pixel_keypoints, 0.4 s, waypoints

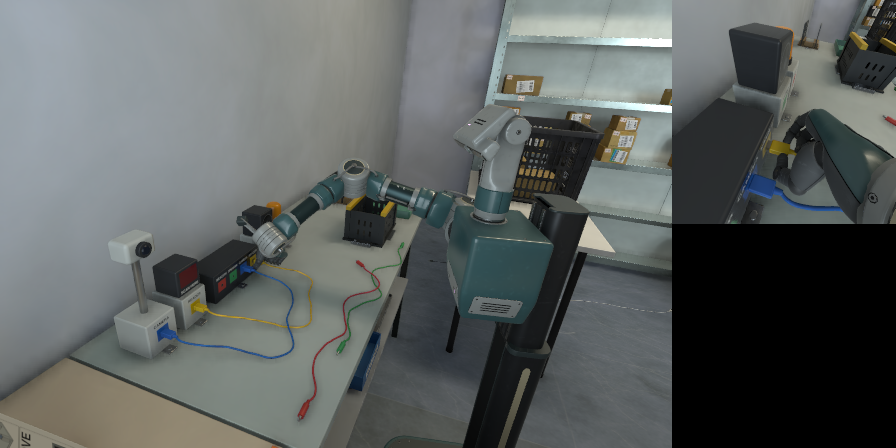R -241 129 1168, -48 70 53, 39 -37 84, 6, tips 17 32 106, 18 61 108, 7 45 64, -10 43 56, -22 42 52. Base. Camera 630, 5 -92 -39

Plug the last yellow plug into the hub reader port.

R435521499419560505422556497t502512494i503485491m500500499r500500500l500500500 B500500500
